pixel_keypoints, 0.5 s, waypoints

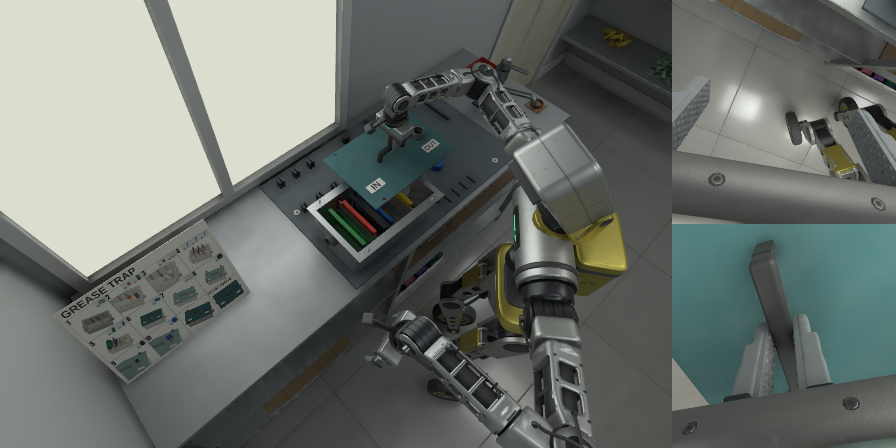R 178 -248 1274, 7 45 89, -66 -65 38, 16. L 114 271 953, -21 28 93, 59 -72 36, 110. Base. Camera 1219, 1 -51 -86

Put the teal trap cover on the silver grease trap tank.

R545395442547435448541427446 L566668499562637499532705499 B500500500
